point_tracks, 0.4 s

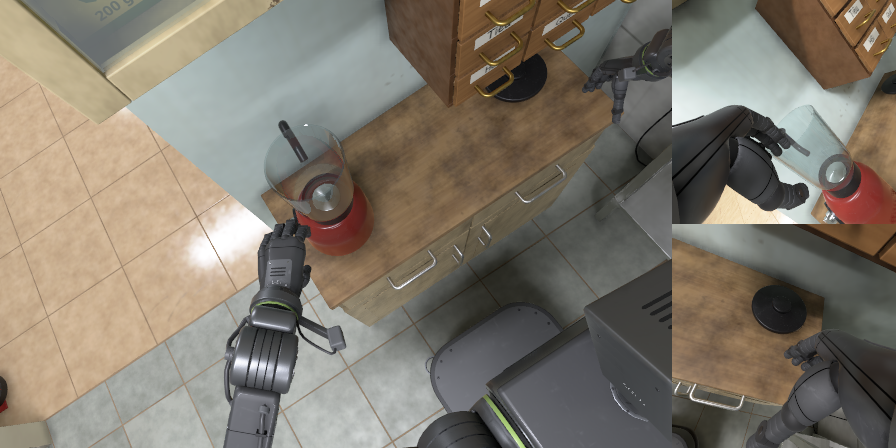R 511 -233 919, 5 63 77, -20 -75 63, 81, tips 13 -10 103, 18 89 104, 3 90 105, -11 90 102, -24 88 86. L -46 41 710, 17 -10 98, 8 99 8, 40, tips 13 -13 104, 17 -66 105, 4 -66 105, -10 -66 102, -23 -68 92. Camera 1869, -19 -28 -94
0: (627.6, 43.9, 0.826)
1: (615.8, 117.6, 0.887)
2: (587.1, 86.4, 0.950)
3: (0.013, -0.010, 0.103)
4: (0.018, 0.089, 0.104)
5: (0.003, 0.090, 0.105)
6: (-0.011, 0.090, 0.102)
7: (-0.024, 0.088, 0.086)
10: (281.0, 265.8, 0.592)
11: (305.7, 270.9, 0.713)
12: (302.3, 230.9, 0.707)
13: (0.013, -0.013, 0.104)
14: (0.017, -0.066, 0.105)
15: (0.004, -0.066, 0.105)
16: (-0.010, -0.066, 0.102)
17: (-0.023, -0.068, 0.092)

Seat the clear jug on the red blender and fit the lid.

0: (599.7, 41.9, 0.898)
1: (572.9, 104.7, 0.986)
2: (556.8, 67.1, 1.027)
10: (264.8, 303.5, 0.584)
11: (294.6, 302.5, 0.703)
12: (298.1, 262.4, 0.696)
